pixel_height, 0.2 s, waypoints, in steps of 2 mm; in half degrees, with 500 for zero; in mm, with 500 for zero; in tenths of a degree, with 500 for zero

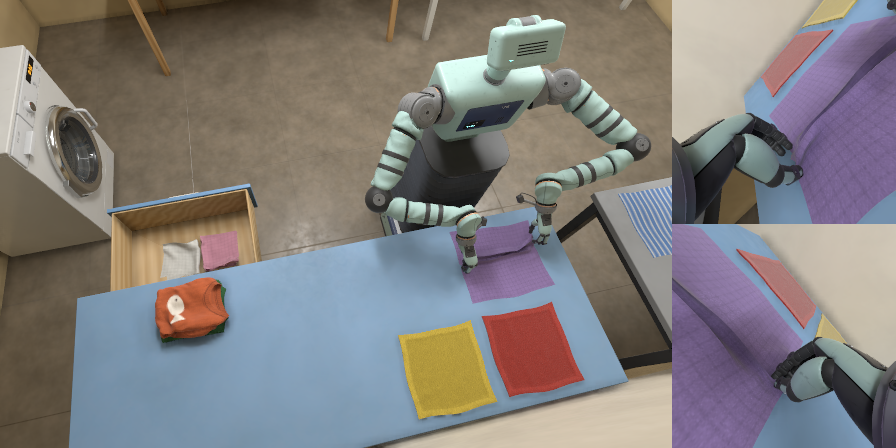R 458 1336 473, 0 100 -2, 21 -2 -98, 0, tips 11 39 102, 19 42 104, 3 46 104. L 706 1307 572, 0 100 -1, -22 1 98, 24, tips 13 -21 105, 18 -57 105, 3 -59 105. Base. Camera 2147, 0 90 43, 100 0 0

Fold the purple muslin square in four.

R464264404500500500500t506523486i497484491m501490495 L529230417500500500494t500497499i500504499m500501499 B500500500
